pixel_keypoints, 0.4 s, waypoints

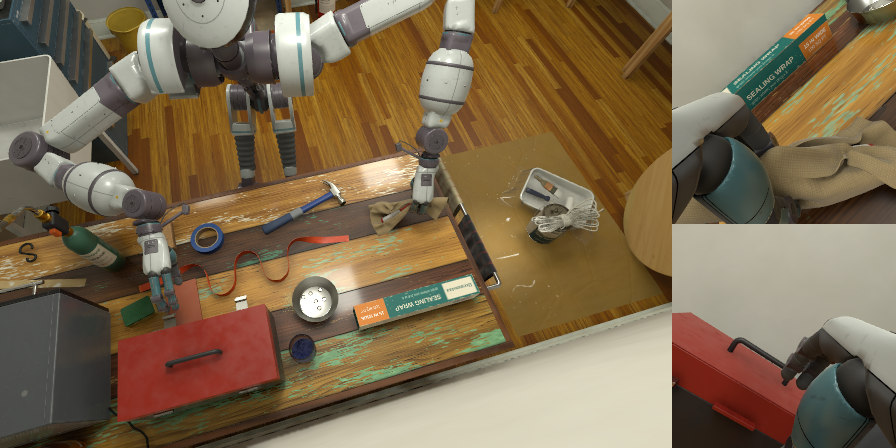R -446 187 999, 14 86 49, 21 46 -86, 90, tips 21 2 153, 30 113 155, 5 113 155. L 279 -61 1280, 0 47 88, 1 -88 47, 8, tips 21 -38 153, 29 -68 155, 6 -63 154. Base. Camera 1192, 0 -44 -90

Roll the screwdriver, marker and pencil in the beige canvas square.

R323547500342581503335620496t500500500i500500500m500500500 L583447510576473507576479511t502480495i499516494m500506497 B500500500
